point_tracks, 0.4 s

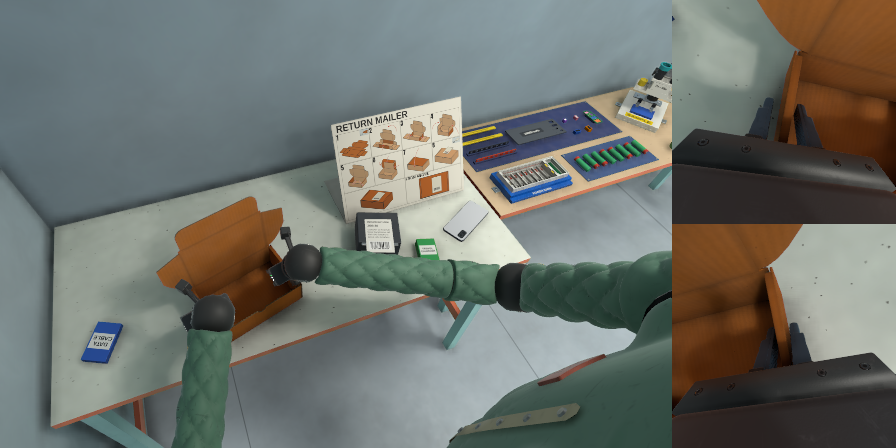R -146 124 1141, -35 17 92, 80 -45 39, 18. L -328 221 1050, -37 15 92, 80 -45 40, 30. Base. Camera 1007, 4 -62 -78
0: (292.6, 265.2, 1.030)
1: (275.1, 272.2, 1.133)
2: (287.0, 265.4, 1.148)
10: (208.0, 313.5, 0.940)
11: (212.8, 306.1, 1.060)
12: (194.1, 316.8, 1.040)
base: (0.000, 0.000, 0.000)

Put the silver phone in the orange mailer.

0: (302.4, 243.7, 0.970)
1: (275.3, 264.9, 1.060)
2: (311.1, 247.2, 1.099)
10: (185.6, 298.0, 0.865)
11: (208.7, 297.5, 0.992)
12: (169.3, 316.5, 0.956)
